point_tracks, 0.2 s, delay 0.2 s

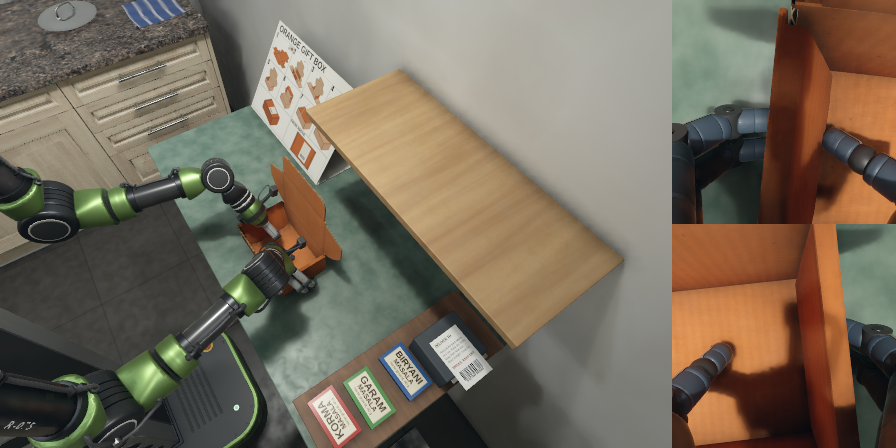R -93 122 989, 38 31 87, 55 68 -48, 80, tips 0 -50 145, 12 48 147, -12 48 147. L -184 -1 1081, 24 29 93, 60 71 -37, 31, tips 0 35 130, 12 -13 131, -12 -13 131. Base. Camera 925, 1 -53 -85
0: (274.9, 259.7, 0.884)
1: (289.5, 256.0, 1.013)
2: (309.1, 284.6, 0.965)
3: (0.000, -0.050, 0.145)
4: (0.012, 0.048, 0.147)
5: (-0.012, 0.048, 0.147)
10: (251.1, 209.1, 0.969)
11: (274.7, 229.1, 1.071)
12: (265.1, 216.2, 1.090)
13: (0.000, 0.035, 0.130)
14: (0.012, -0.013, 0.131)
15: (-0.012, -0.013, 0.131)
base: (0.000, 0.000, 0.000)

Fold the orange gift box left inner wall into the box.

0: (274.8, 260.4, 0.892)
1: (289.3, 257.7, 1.022)
2: (309.4, 286.6, 0.969)
3: (0.000, -0.053, 0.146)
4: (0.012, 0.047, 0.146)
10: (251.0, 209.4, 0.972)
11: (272.4, 226.8, 1.078)
12: (266.5, 218.8, 1.090)
13: (0.000, 0.020, 0.124)
14: (0.012, -0.005, 0.126)
15: (-0.012, -0.004, 0.126)
